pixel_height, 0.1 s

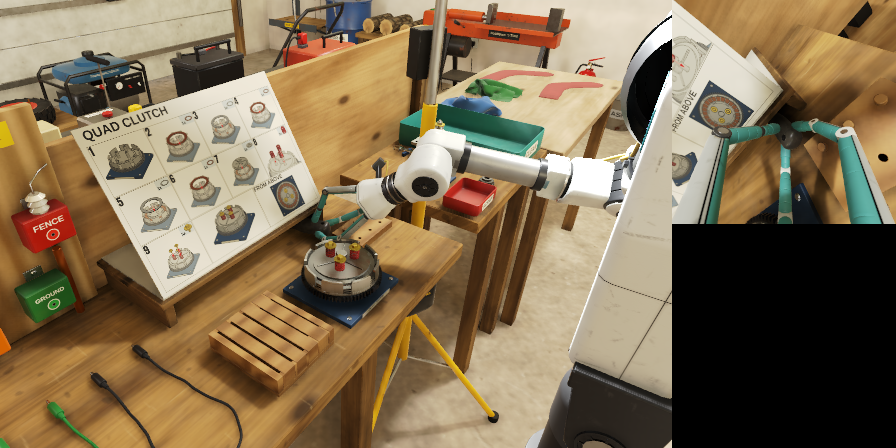R -35 571 878, -69 62 37, 58 78 -21, 22, tips 0 -13 198, 16 10 199, -16 12 199. Base. Camera 591, 0 54 84, 100 0 0

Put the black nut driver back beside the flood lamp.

R320223017505503499505t500513495i454485476m544485478
